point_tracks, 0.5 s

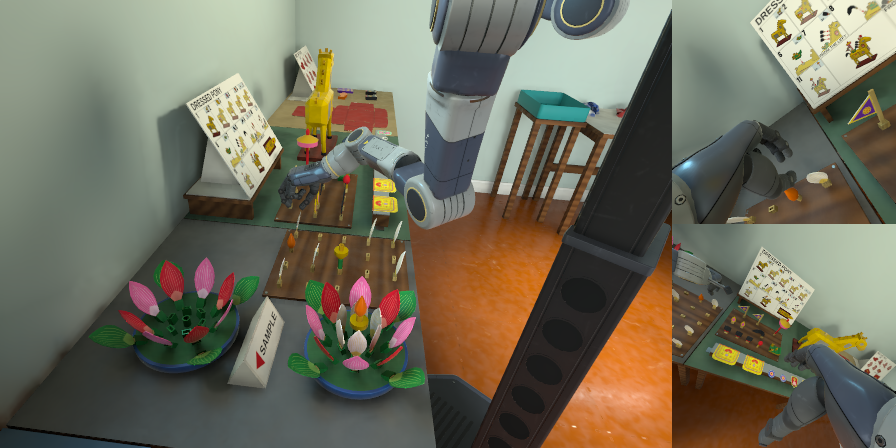R 375 -399 1060, -5 85 53, -94 -22 25, 96, tips 15 -12 123, 21 106 124, 4 106 125, -13 107 122, -28 104 102. L -104 -55 992, -29 80 52, 95 27 12, 19, tips 15 -30 124, 24 -64 126, 7 -64 125, -10 -40 66, -22 -39 60. Base. Camera 604, 5 -85 -53
0: (480.0, 32.6, 0.997)
1: (490.7, 82.8, 1.046)
2: (447.9, 77.8, 1.075)
3: (0.015, -0.012, 0.123)
4: (0.021, 0.106, 0.124)
5: (0.004, 0.106, 0.125)
6: (-0.013, 0.107, 0.122)
7: (-0.028, 0.104, 0.102)
10: (306.9, 161.4, 0.930)
11: (302.4, 204.1, 0.995)
12: (288.0, 199.9, 0.990)
13: (0.015, -0.030, 0.124)
14: (0.024, -0.064, 0.126)
15: (0.007, -0.064, 0.125)
16: (-0.010, -0.040, 0.066)
17: (-0.022, -0.039, 0.060)
base: (0.000, 0.000, 0.000)

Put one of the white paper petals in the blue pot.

0: (479.9, 32.6, 0.997)
1: (490.6, 82.9, 1.046)
2: (447.8, 77.8, 1.075)
10: (307.5, 178.8, 0.974)
11: (304.0, 218.7, 1.039)
12: (290.3, 214.6, 1.036)
14: (0.024, -0.065, 0.126)
16: (-0.010, -0.041, 0.065)
17: (-0.021, -0.039, 0.060)
